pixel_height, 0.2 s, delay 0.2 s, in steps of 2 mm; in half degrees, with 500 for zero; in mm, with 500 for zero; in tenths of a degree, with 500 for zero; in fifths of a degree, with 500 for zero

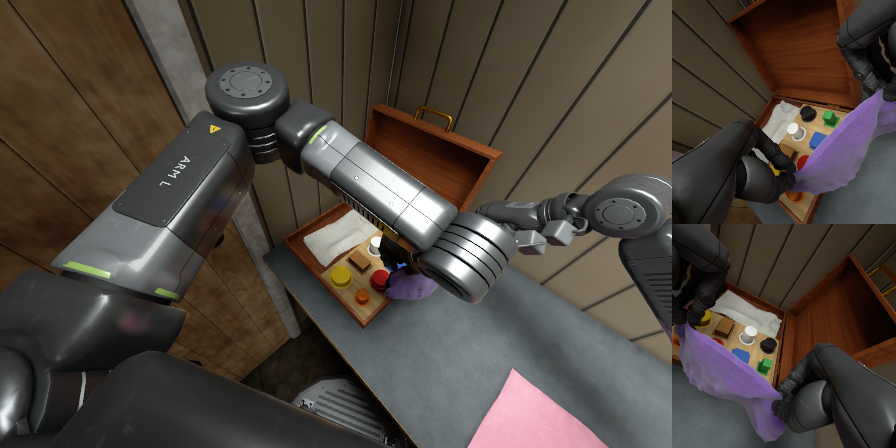R 291 406 293, -9 100 -5, -48 0 88, 0, tips 14 35 124, 18 49 125, 4 46 125, -13 47 122, -28 48 109. L 139 400 241, 5 100 0, 14 -1 -99, 5, tips 14 -38 125, 21 -51 126, 4 -65 124, -12 -52 122, -28 -54 109. Base. Head 18 48. Camera 1430, 0 75 66, 100 1 0

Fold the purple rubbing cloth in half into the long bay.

R475245513500500500500t504522492i502486494m500496497r500500500l500500500 L408265515500500500496t504476490i499516494m500500500r500499500l500500500 B500499623
